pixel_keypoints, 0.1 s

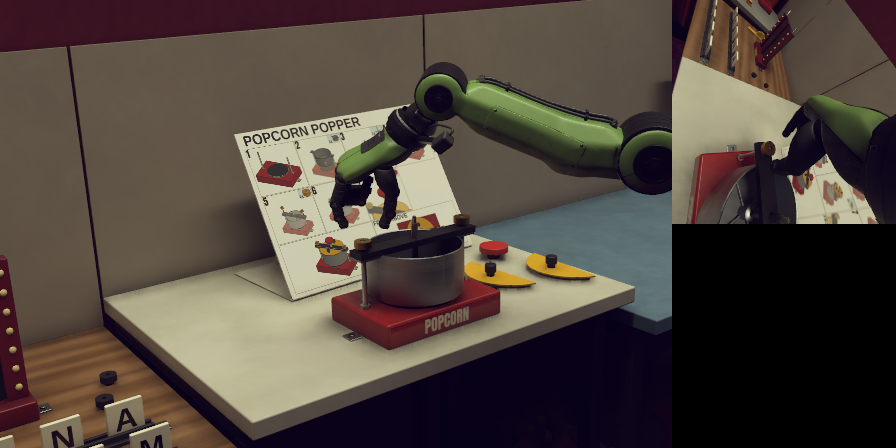R 40 -5 1260, 2 85 53, -100 0 3, 27, tips 15 18 125, 15 76 125, 6 43 74, -10 40 66. Base. Camera 528, -5 -96 -28

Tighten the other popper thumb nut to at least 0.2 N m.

R525394500542503500507503500t500499500i500500501m500500500r500500500 B500500500
